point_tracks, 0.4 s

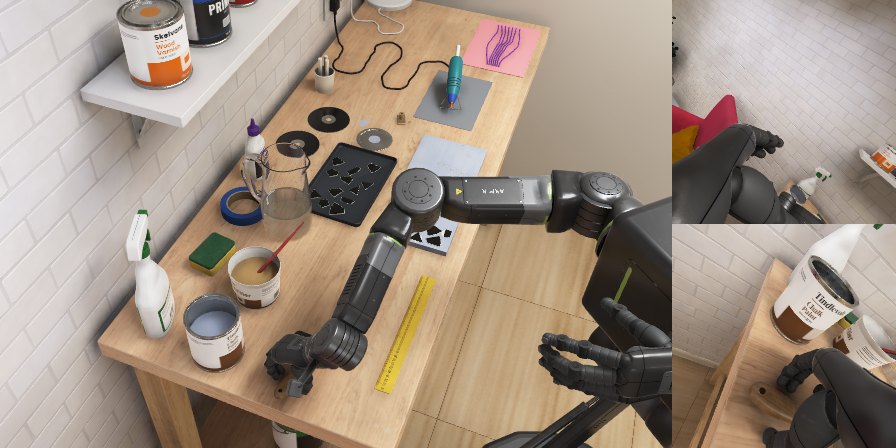R -87 302 1329, -1 70 71, -80 -43 41, 49, tips 14 15 124, 24 78 125, 7 78 125, -10 40 66, -22 39 60. L 302 124 846, -61 -40 69, 79 -34 50, 96, tips 15 12 123, 21 -106 124, 4 -106 125, -13 -107 122, -28 -104 102. Camera 2055, 1 -70 -71
0: (287.6, 343.6, 1.244)
1: (303.8, 388.8, 1.315)
2: (276.4, 370.1, 1.344)
3: (0.014, 0.015, 0.124)
4: (0.024, 0.078, 0.125)
5: (0.007, 0.078, 0.125)
6: (-0.010, 0.040, 0.066)
7: (-0.022, 0.039, 0.060)
10: (672.5, 377.7, 0.764)
11: (608.5, 304.6, 0.875)
12: (550.5, 343.6, 0.817)
13: (0.015, 0.012, 0.123)
14: (0.021, -0.106, 0.124)
15: (0.004, -0.106, 0.125)
16: (-0.013, -0.107, 0.122)
17: (-0.028, -0.104, 0.102)

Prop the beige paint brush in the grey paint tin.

0: (288.0, 344.3, 1.245)
1: (300.1, 386.7, 1.321)
2: (280.8, 373.5, 1.341)
3: (0.015, 0.020, 0.124)
4: (0.024, 0.074, 0.125)
5: (0.007, 0.074, 0.125)
6: (-0.010, 0.040, 0.067)
7: (-0.021, 0.039, 0.060)
10: (672.6, 377.8, 0.764)
11: (608.6, 304.7, 0.875)
12: (550.6, 343.6, 0.817)
